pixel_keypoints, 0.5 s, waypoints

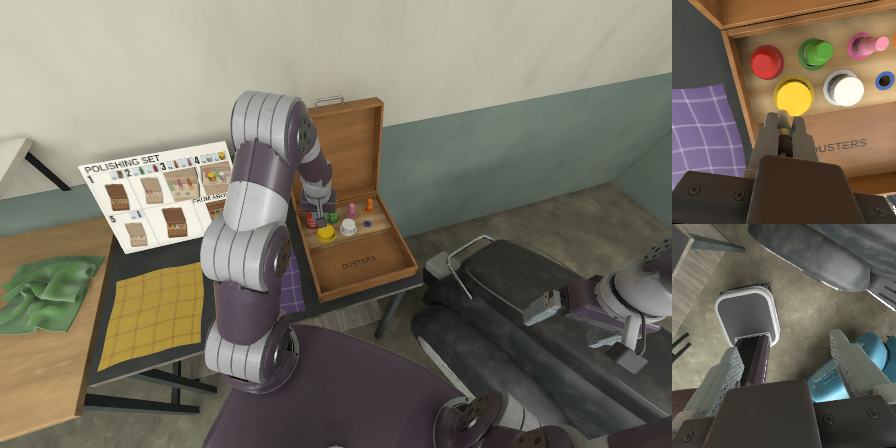R 404 184 483, 0 59 80, 93 29 -21, 94. L -49 -21 831, -1 45 89, 100 5 -2, 16. Base. Head 21 54. Camera 802, 0 -59 -81

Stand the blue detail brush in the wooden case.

R779615500688634500759669501 L528435541530469533523466538 B500500500
